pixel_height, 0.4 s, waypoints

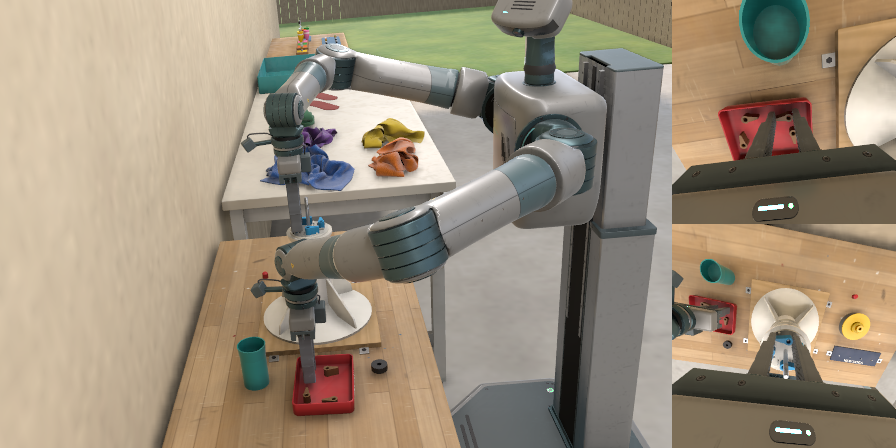R -136 608 1389, 0 100 0, -5 0 100, 31. L -120 843 1157, 0 100 0, -2 0 100, 31. Base. Camera 869, -3 41 91, 100 8 0

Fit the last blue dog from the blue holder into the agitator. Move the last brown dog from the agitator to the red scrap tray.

R295223259501500500498 L309371022500500500498 B500500500
